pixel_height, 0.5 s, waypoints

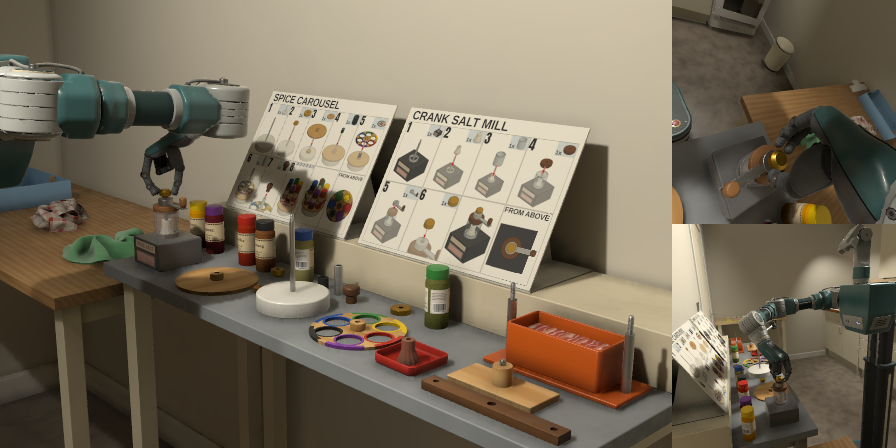R -375 401 1930, 0 100 -1, -99 1 16, 28, tips 15 24 125, 24 67 125, 6 67 125, -10 42 58, -22 40 53. Camera 569, 0 24 97, 100 0 0

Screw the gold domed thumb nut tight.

R163188169499417501492t500502499i500496500m500496500r500498508l500499507
